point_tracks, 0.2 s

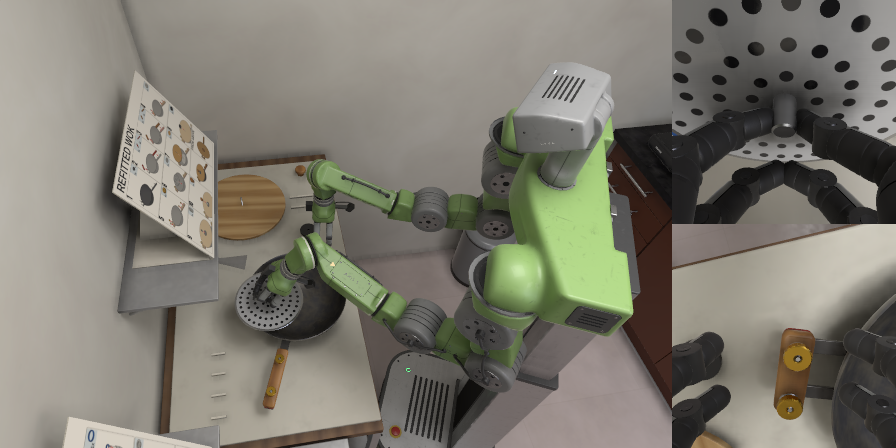R -38 24 1484, -2 63 78, -3 78 -63, 71, tips 19 -43 146, 18 44 147, -18 43 147, -18 -43 147. L -201 192 1290, -56 50 66, -4 78 -63, 6, tips 18 11 146, 18 -11 145, -18 -4 146, -18 5 145. Base. Camera 1327, 2 -63 -78
0: (322.8, 205.4, 1.391)
1: (323.5, 219.5, 1.513)
2: (322.2, 242.1, 1.456)
3: (0.019, -0.043, 0.146)
4: (0.018, 0.044, 0.147)
5: (-0.018, 0.043, 0.147)
6: (-0.018, -0.043, 0.147)
10: (282.7, 274.3, 1.211)
11: (260.7, 297.5, 1.282)
12: (262.0, 289.2, 1.298)
13: (0.018, 0.011, 0.146)
14: (0.018, -0.011, 0.145)
15: (-0.018, -0.004, 0.146)
16: (-0.018, 0.005, 0.145)
base: (0.000, 0.000, 0.000)

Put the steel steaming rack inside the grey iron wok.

0: (323.0, 205.3, 1.391)
1: (323.6, 219.4, 1.513)
2: (322.3, 242.0, 1.456)
4: (0.018, 0.043, 0.147)
5: (-0.018, 0.043, 0.146)
6: (-0.018, -0.044, 0.147)
10: (294.9, 269.0, 1.227)
11: (272.8, 288.6, 1.305)
12: (274.6, 282.5, 1.317)
13: (0.018, -0.014, 0.131)
14: (0.018, 0.024, 0.122)
15: (-0.018, 0.031, 0.121)
16: (-0.018, -0.029, 0.121)
